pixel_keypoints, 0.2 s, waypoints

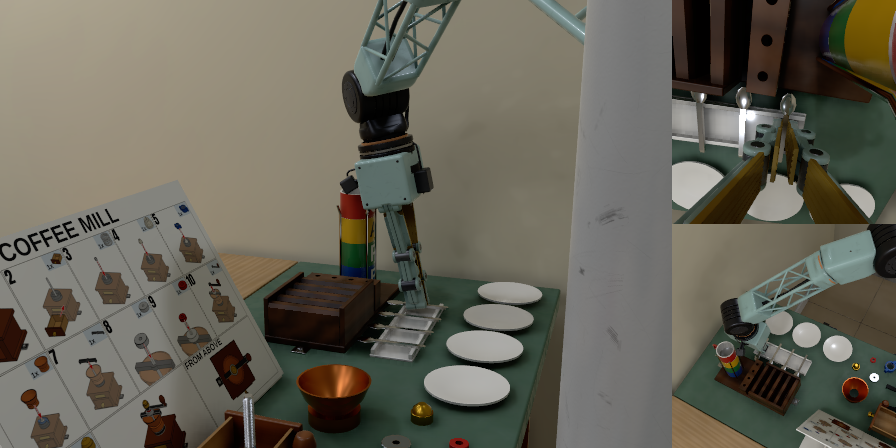R 133 117 1237, 21 96 18, 33 -24 91, 6. Base. Camera 454, -1 -97 -25

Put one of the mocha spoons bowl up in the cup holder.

R564484488577590498580582494 B500500500
